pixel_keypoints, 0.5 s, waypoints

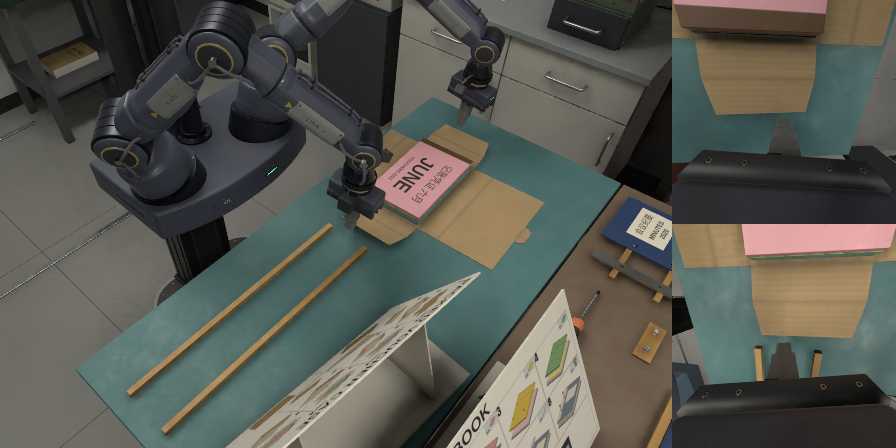R 32 -2 1171, -9 63 77, 82 49 -30, 0. L 331 -273 1417, -8 61 79, -72 -58 38, 0. Base. Camera 902, 0 -67 -74

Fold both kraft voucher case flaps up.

R526422503517476503523483502 L631285483616341483622346483 B500500500
